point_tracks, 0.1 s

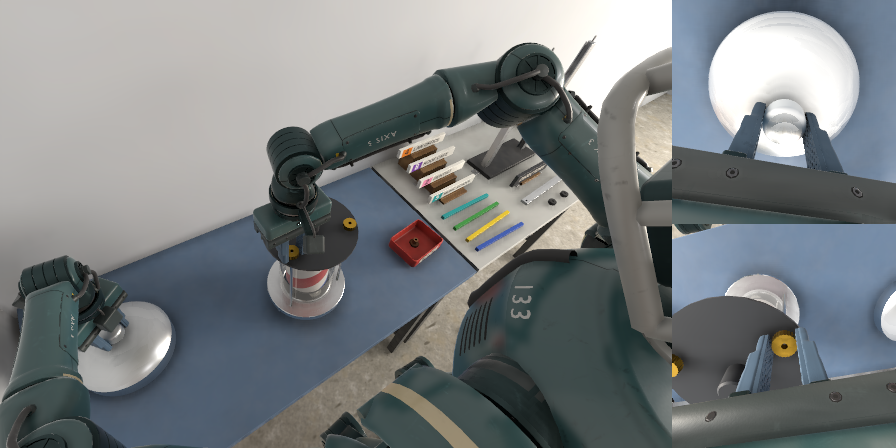R -76 47 577, -12 62 77, -81 40 -44, 25. L -434 213 641, -12 62 77, 26 -73 63, 39. Base. Camera 766, 11 -63 -77
0: (292.7, 204.2, 0.485)
1: (302.4, 244.5, 0.587)
2: (280.1, 255.6, 0.567)
10: (82.6, 306.0, 0.549)
11: (122.0, 318.7, 0.660)
12: (101.2, 347.1, 0.623)
base: (0.000, 0.000, 0.000)

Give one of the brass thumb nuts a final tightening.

0: (292.4, 203.4, 0.485)
1: (302.0, 246.8, 0.584)
2: (280.4, 251.8, 0.572)
10: (83.1, 306.3, 0.550)
11: (120.6, 321.5, 0.658)
12: (103.4, 344.9, 0.627)
